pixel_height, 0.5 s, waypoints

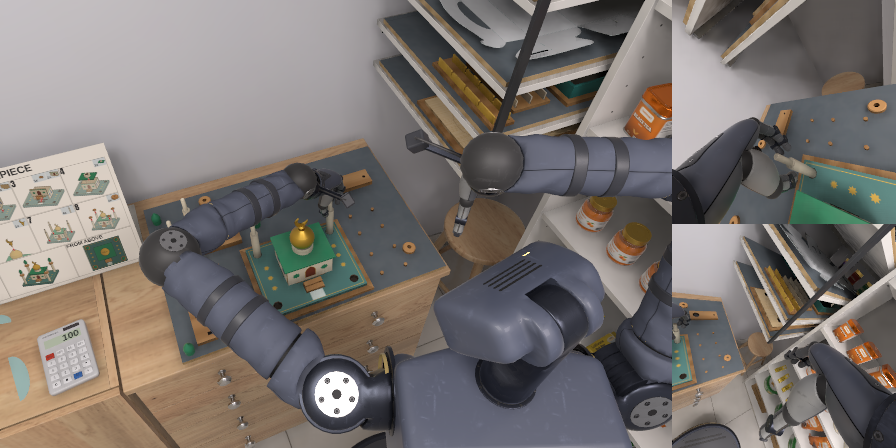R 233 633 536, 0 100 0, 47 0 88, 96, tips 15 -12 123, 21 106 124, 4 106 125, -13 107 122, -28 104 102. L 7 943 786, 2 100 5, -45 5 -89, 30, tips 15 -24 124, 24 -69 125, 6 -69 125, -10 -41 64, -22 -40 58. Base. Camera 1077, 2 79 61, 100 -2 0

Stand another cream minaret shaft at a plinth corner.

R470203444 L305180203500497501497t500499500i500501500m500501500r500500502l501500502 B500500500
